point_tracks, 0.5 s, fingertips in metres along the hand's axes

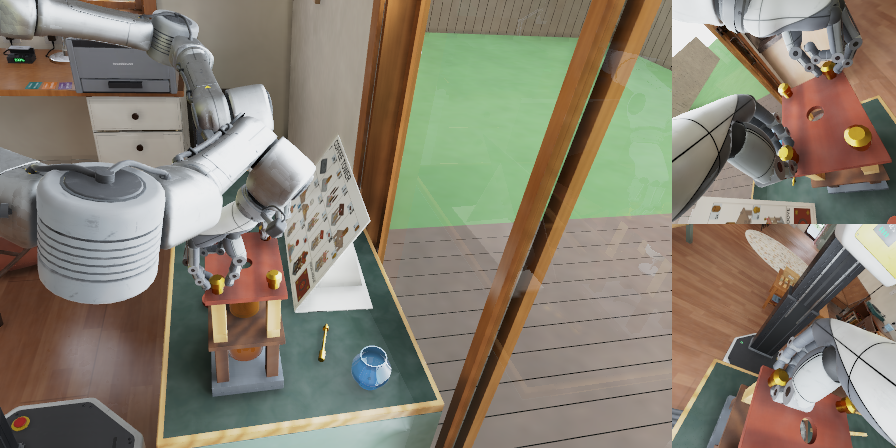R -201 93 855, -8 82 57, -100 -6 -6, 19, tips 15 32 134, 26 67 136, 6 67 134, -11 43 68. L -138 7 988, -8 82 57, -51 -53 68, 18, tips 16 -32 134, 26 -66 135, 6 -67 135, -11 -43 67. Base. Camera 866, 9 -82 -57
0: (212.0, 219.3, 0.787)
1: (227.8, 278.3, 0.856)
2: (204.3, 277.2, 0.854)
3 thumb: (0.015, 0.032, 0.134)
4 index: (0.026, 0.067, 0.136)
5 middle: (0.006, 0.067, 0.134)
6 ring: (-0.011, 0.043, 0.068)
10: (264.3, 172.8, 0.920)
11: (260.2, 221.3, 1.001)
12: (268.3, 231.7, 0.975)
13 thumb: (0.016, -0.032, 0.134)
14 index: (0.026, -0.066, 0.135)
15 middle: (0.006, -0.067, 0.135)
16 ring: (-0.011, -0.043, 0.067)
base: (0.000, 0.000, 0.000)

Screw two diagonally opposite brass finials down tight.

0: (212.7, 220.9, 0.787)
1: (220.0, 282.9, 0.849)
2: (213.0, 275.4, 0.862)
3 thumb: (0.017, 0.055, 0.126)
4 index: (0.024, 0.055, 0.131)
5 middle: (0.006, 0.057, 0.130)
6 ring: (-0.011, 0.045, 0.062)
10: (265.5, 174.2, 0.920)
11: (267.5, 224.4, 0.998)
12: (262.0, 230.6, 0.980)
13 thumb: (0.018, -0.058, 0.125)
14 index: (0.023, -0.053, 0.131)
15 middle: (0.006, -0.055, 0.130)
16 ring: (-0.011, -0.045, 0.061)
